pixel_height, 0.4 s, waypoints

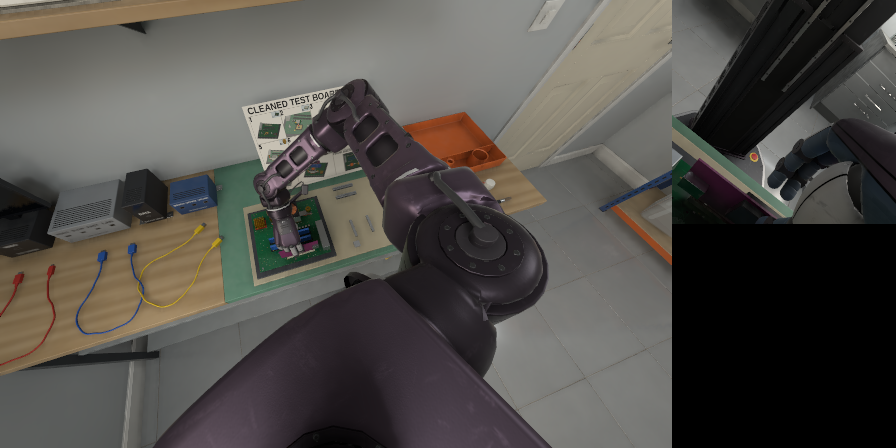R -115 607 256, 2 100 1, 29 0 -96, 20, tips 13 23 105, 20 56 106, 6 55 105, -8 34 55, -18 33 50. Base. Head -42 62. Camera 707, 0 88 47, 100 0 0

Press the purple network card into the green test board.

R296242112501500499506t500495500i500505500m500506501r500500500l500500500 B500500500
